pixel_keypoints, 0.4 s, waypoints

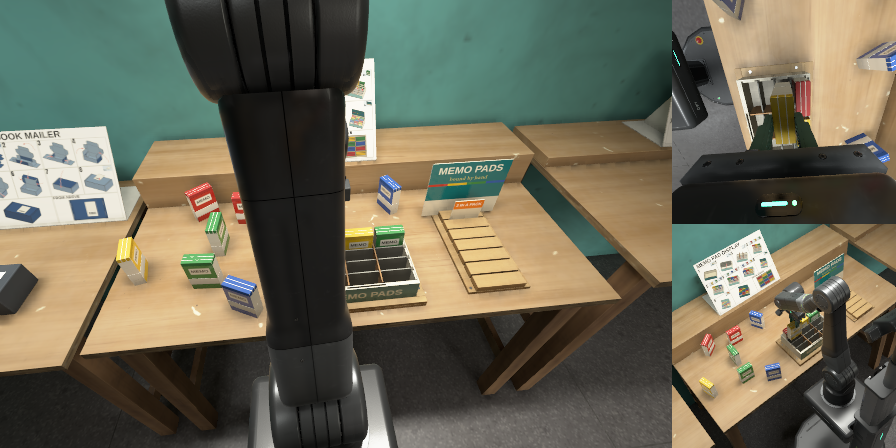R -17 -1 716, 0 68 73, -11 -73 68, 30. Base. Head -6 44. Camera 698, 0 -72 -70

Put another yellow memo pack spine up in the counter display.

R491456537492524537490503529 B500500500 E500500
